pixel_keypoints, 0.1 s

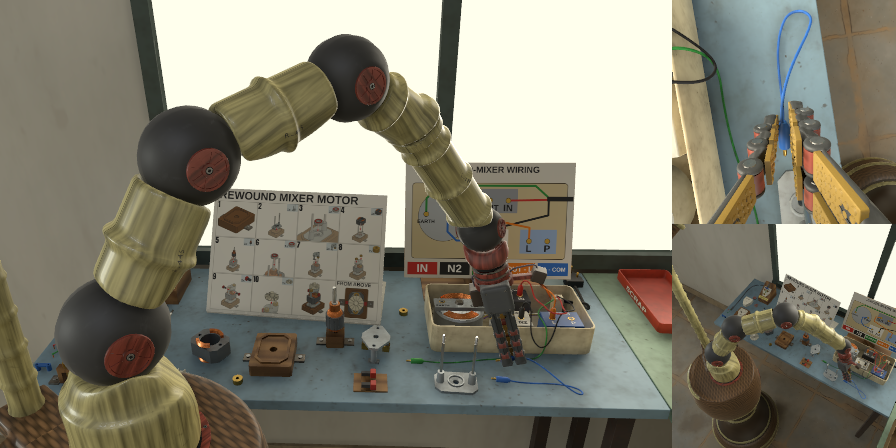R 343 251 1109, 31 88 36, -17 43 -89, 10. Base. Camera 792, -2 -90 -44

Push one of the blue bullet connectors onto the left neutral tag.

R651592530674658519675668527 B500500500
